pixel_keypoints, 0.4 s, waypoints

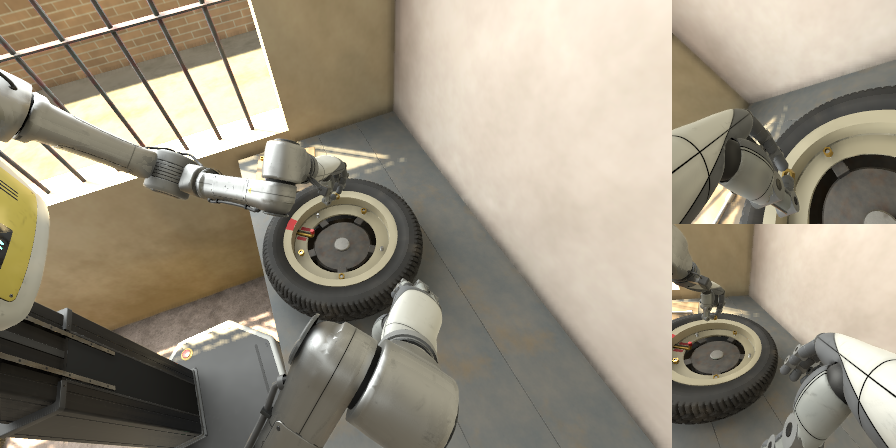R 78 152 517, -16 41 90, 59 -69 42, 80, tips 11 2 134, 25 99 135, 7 99 135, -11 100 131. L -1 -73 836, 12 57 81, -56 71 -42, 0, tips 18 -39 122, 19 -62 124, 7 -48 70, -11 -45 62. Base. Camera 768, -12 -59 -80

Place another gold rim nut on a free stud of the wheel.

R577623499532682501564609497t500501500i500500500m500500500r500500500 L538459403538514413541504416t501495498i500504498m500500500r500500500 B500500500
